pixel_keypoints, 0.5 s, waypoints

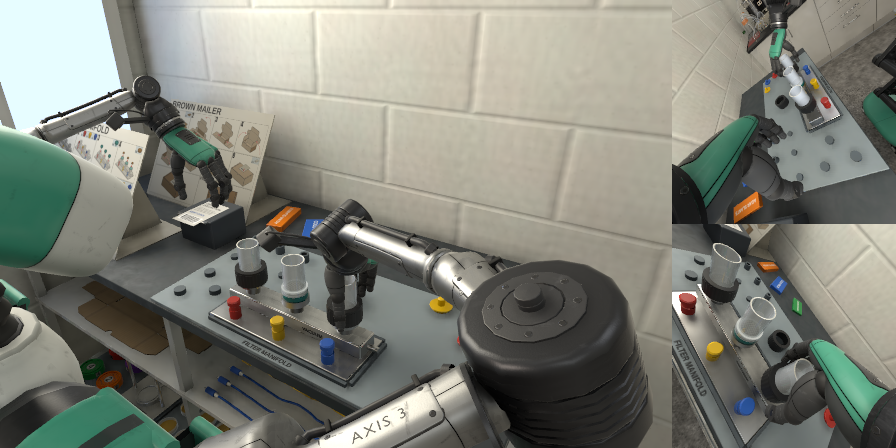R 12 134 767, 3 89 45, 12 -45 88, 68, tips 15 5 124, 21 88 125, 4 89 126, -12 89 122, -26 87 110. L -276 -55 955, 3 89 46, -91 -17 38, 70, tips 15 -4 125, 21 -89 125, 4 -90 126, -13 -90 122, -27 -90 109. Base. Camera 564, -2 -89 -45

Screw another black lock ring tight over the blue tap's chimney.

R506525502529640513489604491t500500500i500500500m500500500r500500500l499503499 L354373500347453499381463502t500499500i500499500m500500500r500499500l500499500 B500500500
